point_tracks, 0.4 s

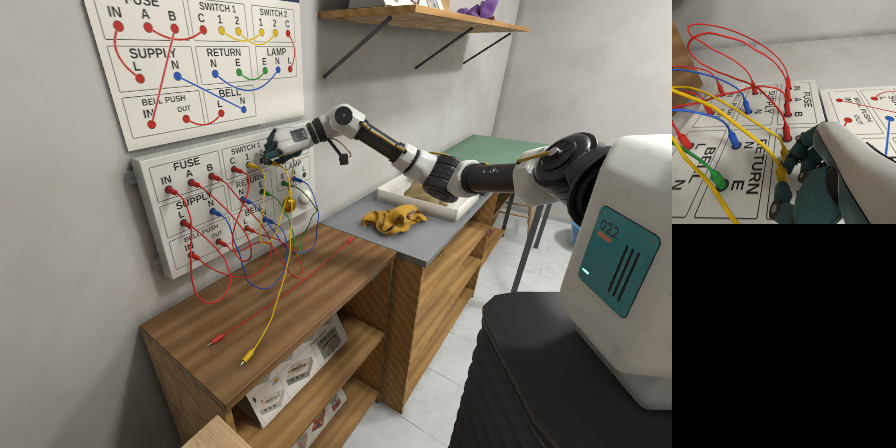R -182 -166 918, -70 41 58, -59 13 -80, 2, tips 17 34 106, 19 57 108, 6 45 66, -10 42 59, -21 41 53. Base. Camera 1404, 0 -88 -47
0: (296.6, 138.2, 0.848)
1: (271.8, 162.5, 0.927)
2: (265.9, 162.4, 0.909)
3: (0.017, 0.034, 0.106)
4: (0.019, 0.057, 0.108)
5: (0.006, 0.045, 0.066)
6: (-0.010, 0.042, 0.059)
7: (-0.021, 0.041, 0.053)
base: (0.000, 0.000, 0.000)

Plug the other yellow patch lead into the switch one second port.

0: (291.5, 136.2, 0.856)
1: (268.2, 162.2, 0.934)
2: (262.6, 162.1, 0.918)
3: (0.018, 0.039, 0.104)
4: (0.020, 0.052, 0.106)
5: (0.006, 0.044, 0.066)
7: (-0.021, 0.041, 0.052)
